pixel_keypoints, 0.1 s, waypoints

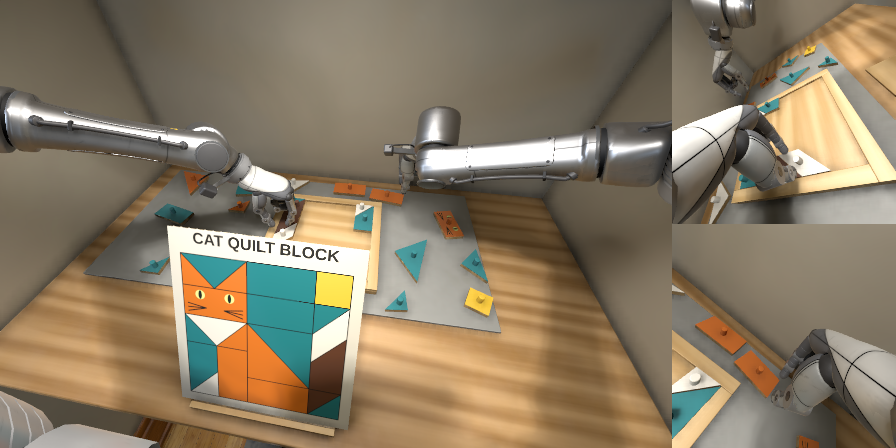R 179 -106 740, 0 70 71, 5 -71 70, 11, tips 15 31 134, 16 70 136, 7 47 80, -11 43 71. L -136 -6 664, 0 70 71, -99 11 -11, 11, tips 16 -32 134, 16 -71 136, 7 -47 74, -11 -44 67. Base. Camera 542, 0 -70 -71

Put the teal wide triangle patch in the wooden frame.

R574379500566447497565433504t500500500i500501500m500500500r500500500 L420407547422471537437466545t500500500i500501500m500500503r499500503 B500500500
